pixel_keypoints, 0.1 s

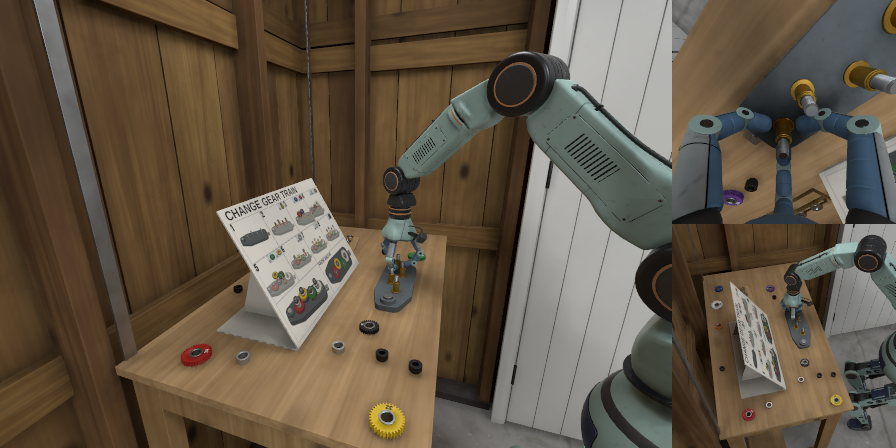R 177 123 903, 2 96 29, -100 1 4, 30, tips 0 -23 133, 20 12 132, -20 11 133. Base. Camera 404, -2 -96 -29

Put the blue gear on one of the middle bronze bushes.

R562497496571556496550556496t500499499i501500500m500500500
